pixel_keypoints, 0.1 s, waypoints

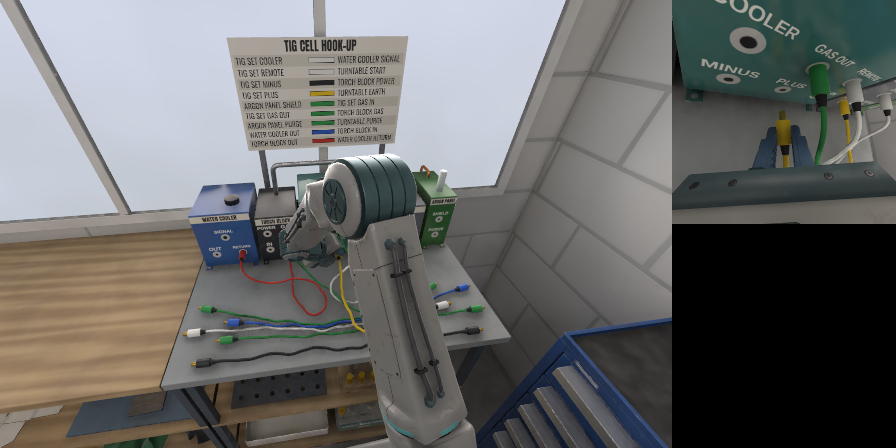R 3 94 858, 45 21 87, 78 -56 -27, 17. Base. Head -11 37. Camera 654, 0 -80 -60

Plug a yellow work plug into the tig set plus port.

R482536517499546512504541518 B500500500 E503502
